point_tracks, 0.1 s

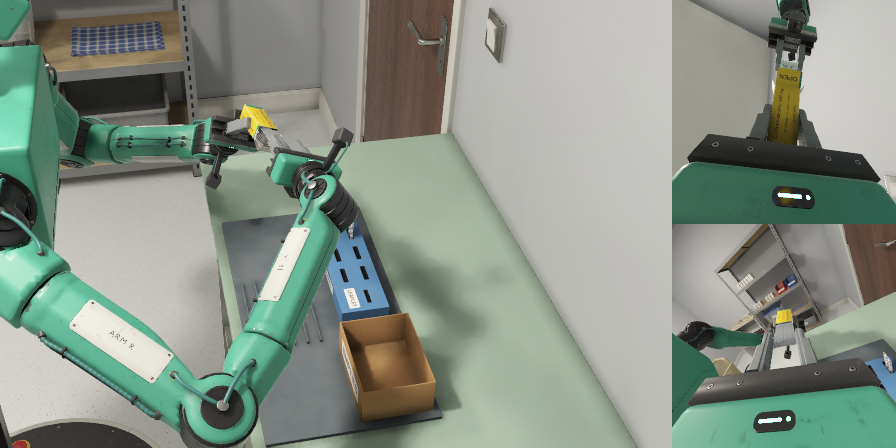R -87 -136 1594, -36 -51 78, 86 14 50, 34. L -144 -180 1703, 51 -7 -85, 85 15 50, 36. Base. Camera 1214, 2 -79 -61
0: (308.4, 176.9, 1.501)
1: (270.6, 141.1, 1.581)
2: (298.2, 146.9, 1.607)
10: (229.5, 135.2, 1.806)
11: (270.4, 128.3, 1.717)
12: (242.9, 122.2, 1.689)
base: (0.000, 0.000, 0.000)

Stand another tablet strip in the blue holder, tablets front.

0: (312.7, 177.4, 1.467)
1: (277.8, 143.5, 1.555)
2: (304.7, 151.3, 1.578)
10: (229.7, 135.3, 1.806)
11: (269.2, 128.1, 1.716)
12: (244.3, 122.5, 1.690)
